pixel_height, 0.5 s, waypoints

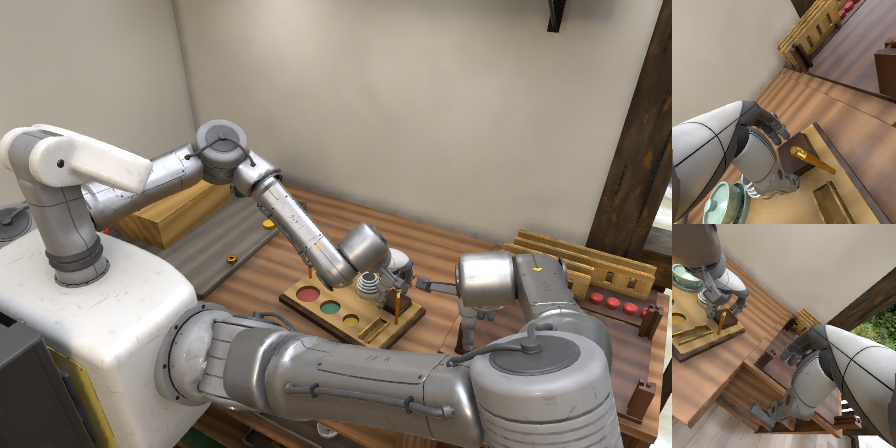R 229 690 667, 0 100 0, 41 0 91, 70, tips 12 8 134, 25 94 136, 6 94 135, -11 94 131. L 114 809 886, -6 100 8, -66 2 -75, 57, tips 12 -13 134, 26 -86 136, 6 -86 136, -11 -47 60. Base. Camera 866, -1 57 82, 100 2 0

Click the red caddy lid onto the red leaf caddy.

R470326176500500500501t500499500m500500500r500500500 L385262143500504500513t499505500i499492500m500492499r500503510 B500500500
